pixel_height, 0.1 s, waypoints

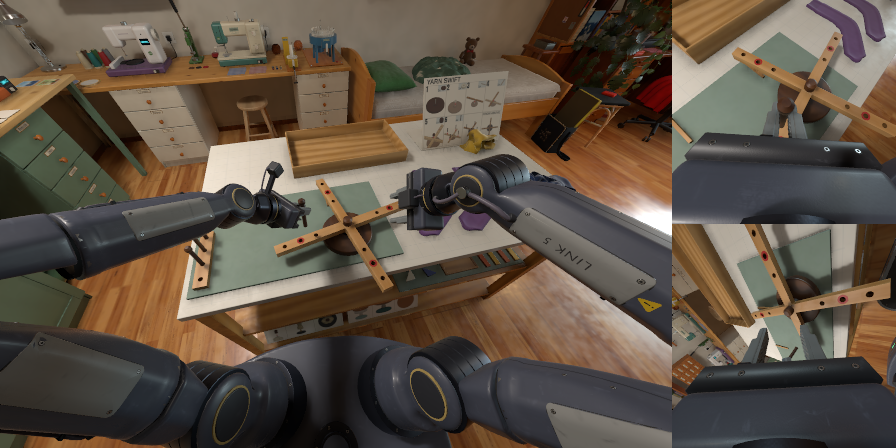R 138 379 348, -29 79 53, -1 55 -83, 46. L -87 450 409, 48 67 57, 77 0 -64, 11. Base. Camera 633, 0 78 62, 100 0 0

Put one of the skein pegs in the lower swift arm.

R400206265513487502500 L322203183500508499489 B500500499
